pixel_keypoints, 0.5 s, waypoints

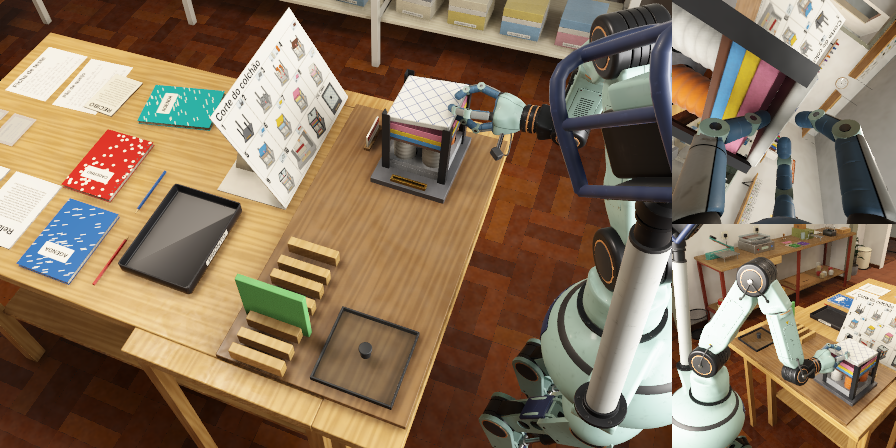R 274 -264 1465, -87 -24 43, -19 -63 -75, 32, tips 0 -26 146, 20 12 146, -20 12 146. Base. Camera 1257, -6 -59 -80

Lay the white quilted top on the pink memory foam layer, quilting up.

R684346499632347500631317497t500498502i501501501m499501501 B500500500
